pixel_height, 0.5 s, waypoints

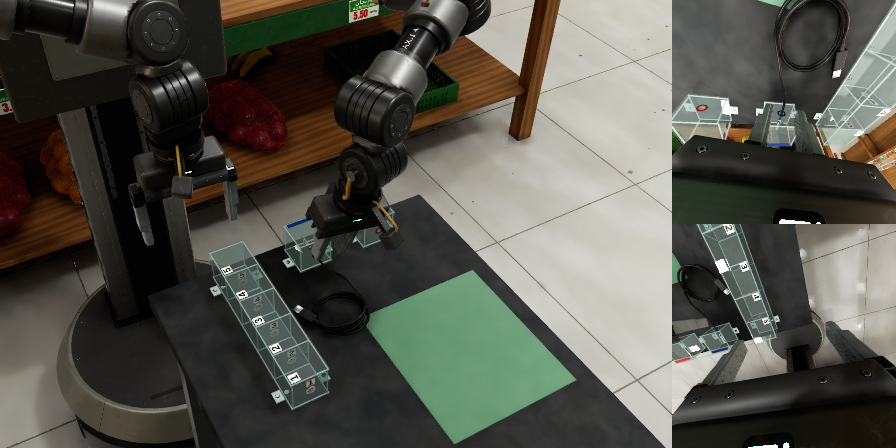R -197 722 779, 0 100 0, -90 0 -43, 110. L -3 840 849, -28 95 15, -86 -18 -48, 31. Camera 909, 1 68 73, 100 -1 0

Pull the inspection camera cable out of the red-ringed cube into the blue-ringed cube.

R189221187 L339232113500500500500
